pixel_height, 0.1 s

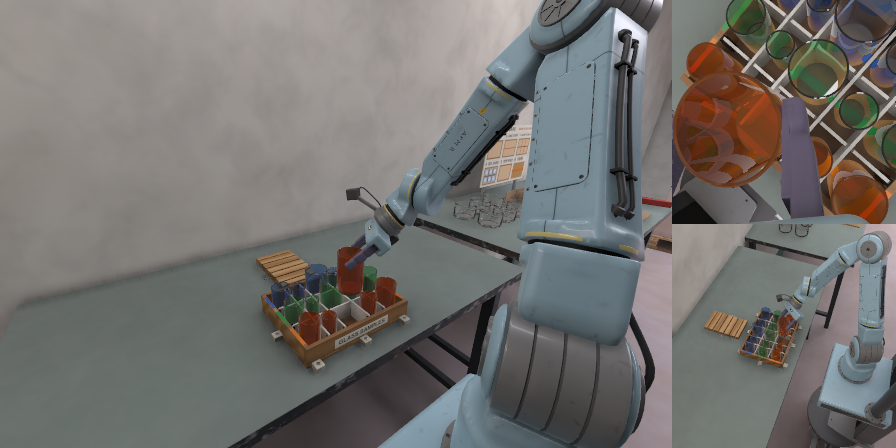R 39 285 591, -71 70 6, 7 -1 100, 56. Base. Camera 476, 0 35 94, 100 -1 0

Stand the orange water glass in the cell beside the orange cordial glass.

R352255179499501500490
